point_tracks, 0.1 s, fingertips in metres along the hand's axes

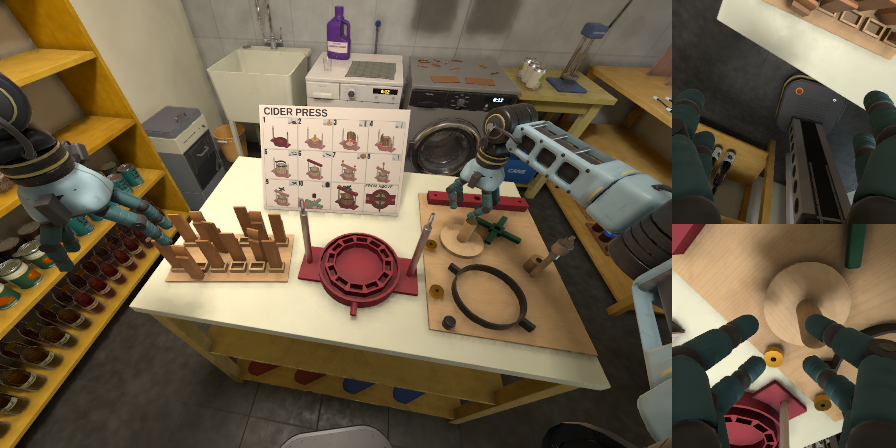R 333 -45 663, 0 67 74, 68 55 -49, 33, tips 19 -26 130, 19 23 130, -19 23 130, -19 -23 130. L -340 28 404, 0 67 74, 93 -27 24, 112, tips 19 66 131, 19 -66 131, -19 -66 131, -19 66 131. Base. Head -6 48. Camera 1425, 0 -67 -74
0: (485.6, 166.1, 0.573)
1: (456.1, 200.0, 0.676)
2: (475.2, 210.6, 0.650)
3 thumb: (0.019, -0.026, 0.130)
4 index: (0.019, 0.023, 0.130)
5 middle: (-0.019, 0.023, 0.130)
6 ring: (-0.019, -0.023, 0.130)
10: (55.0, 179.8, 0.315)
11: (162.9, 229.6, 0.420)
12: (66.6, 253.5, 0.388)
13 thumb: (0.019, 0.066, 0.131)
14 index: (0.019, -0.066, 0.131)
15 middle: (-0.019, -0.066, 0.131)
16 ring: (-0.019, 0.066, 0.131)
base: (0.000, 0.000, 0.000)
head: (-0.109, 0.830)

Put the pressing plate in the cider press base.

0: (488.9, 169.9, 0.565)
1: (456.3, 202.8, 0.669)
2: (480.0, 216.0, 0.638)
3 thumb: (0.019, -0.030, 0.131)
4 index: (0.019, 0.030, 0.131)
5 middle: (-0.019, 0.030, 0.131)
6 ring: (-0.019, -0.030, 0.131)
10: (55.4, 179.8, 0.315)
11: (163.0, 229.6, 0.420)
12: (66.8, 253.4, 0.388)
